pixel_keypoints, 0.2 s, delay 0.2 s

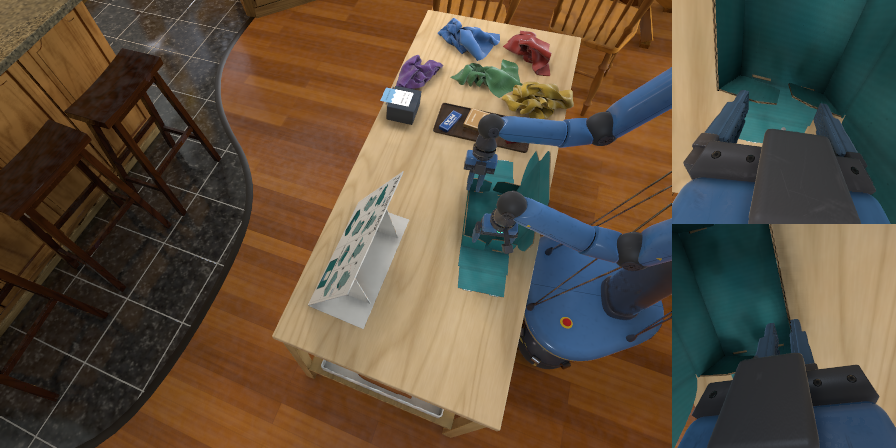R 463 -128 1421, -2 74 67, -96 -21 20, 20. L 488 48 1329, 8 44 89, 98 13 -15, 88. Base. Camera 1296, -7 -49 -87

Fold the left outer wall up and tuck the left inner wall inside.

R657370513648414519642409520 L663498506666527507638521504 B500500500
